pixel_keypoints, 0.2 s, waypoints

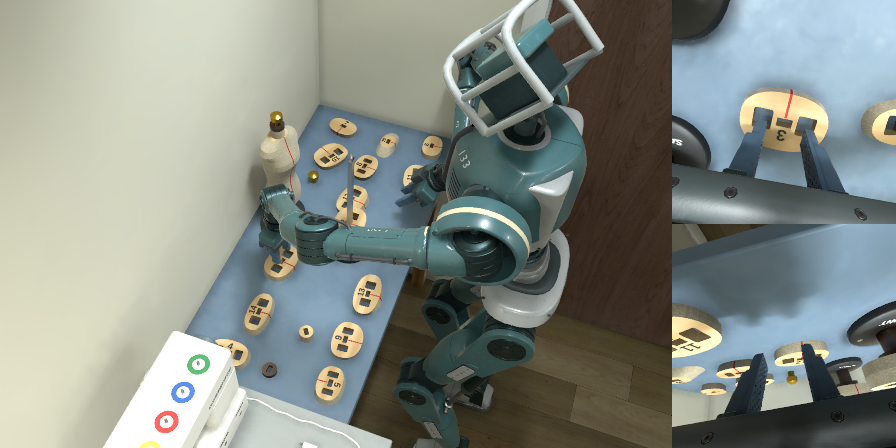R 180 -74 1989, -60 30 74, -36 72 -59, 38. L -139 72 1888, 1 63 78, -49 68 -55, 38. Base. Camera 1567, 0 -63 -78

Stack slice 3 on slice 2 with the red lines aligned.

L443505509440561509451537509 B500500500
